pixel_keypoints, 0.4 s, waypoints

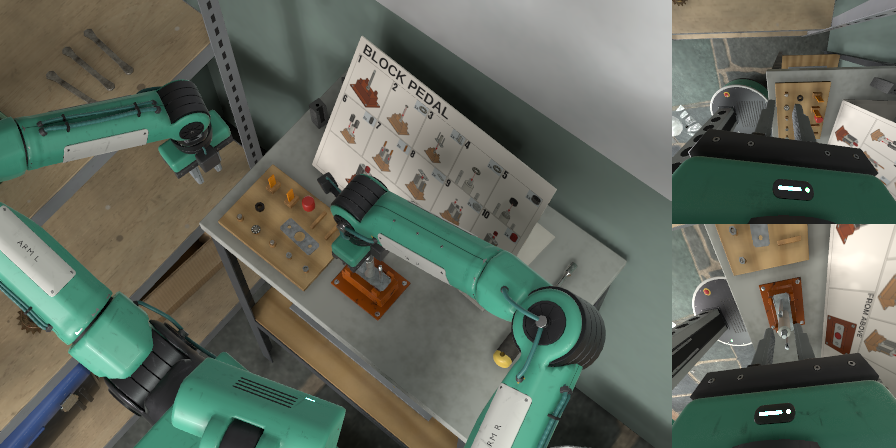R 53 55 1858, 7 40 91, 65 -71 26, 29. L -219 -92 1899, 8 39 92, 79 -58 18, 27. Base. Camera 1857, -7 -40 -91

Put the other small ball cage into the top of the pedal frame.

R549519467 L389421524412455522390476523 B500500500
